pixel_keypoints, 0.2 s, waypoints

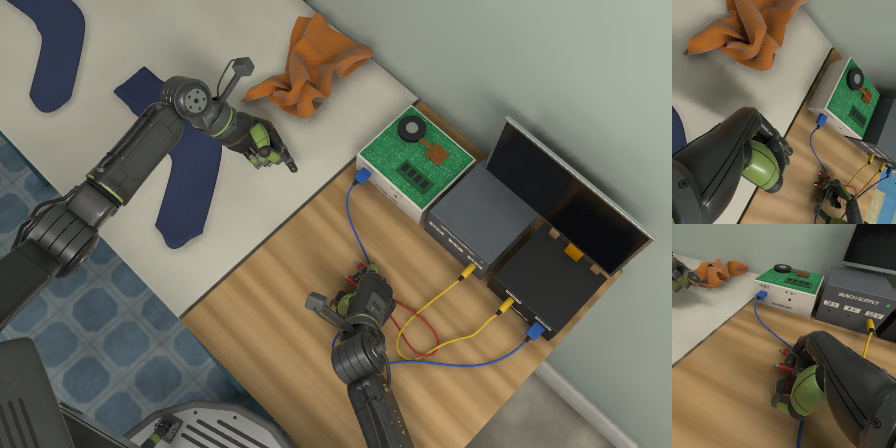R 19 111 1334, -37 -3 93, 66 -71 25, 11, tips 17 29 106, 17 67 108, 6 43 75, -10 40 66, -21 39 60. L -79 -98 1328, 67 73 12, -18 31 -94, 0, tips 21 -44 80, 18 -47 124, 6 -44 74, -10 -40 66, -22 -39 59. Base. Camera 1294, 0 -36 -93

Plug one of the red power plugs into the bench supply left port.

R535617508499617506513595508t500499500i498505505m500500500r500500500l500500499 L407337500453416500455412500t500500500i499498501m500500500r500500500l501500500 B500500500
